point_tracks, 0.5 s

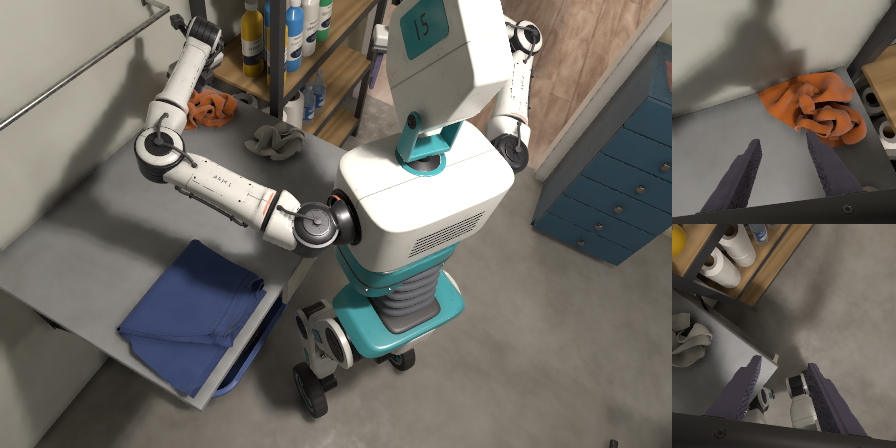R 132 -377 1228, -16 47 87, 99 7 14, 60. L -388 -338 1189, -42 24 88, 61 -64 46, 60. Base. Camera 1201, 12 -54 -83
0: (396.1, 47.5, 1.124)
1: (369.4, 81.8, 1.222)
2: (398.1, 85.1, 1.234)
10: (193.4, 69.3, 1.083)
11: (198.2, 86.0, 1.207)
12: (174.7, 101.6, 1.170)
base: (0.000, 0.000, 0.000)

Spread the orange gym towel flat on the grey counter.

0: (396.0, 47.5, 1.124)
1: (369.3, 81.8, 1.222)
2: (398.0, 85.1, 1.234)
10: (189.1, 74.2, 1.105)
11: (193.3, 88.7, 1.228)
12: (169.8, 103.9, 1.191)
